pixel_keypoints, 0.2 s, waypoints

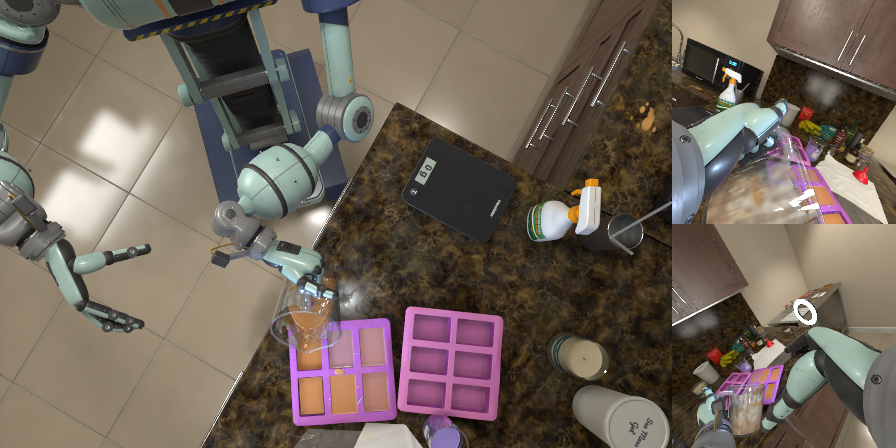R -312 99 714, 87 10 49, -4 99 -14, 96, tips 15 -12 123, 21 106 124, 4 106 125, -13 107 122. L -38 150 822, 28 89 37, -95 21 22, 0, tips 54 -100 78, 22 -41 58, 5 -43 52, -12 -42 49. Camera 1921, 1 -10 -99

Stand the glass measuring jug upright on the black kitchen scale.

R216586500308536500300646499 L461523498475614488485610489t500500500i500499499m500499500r500499498
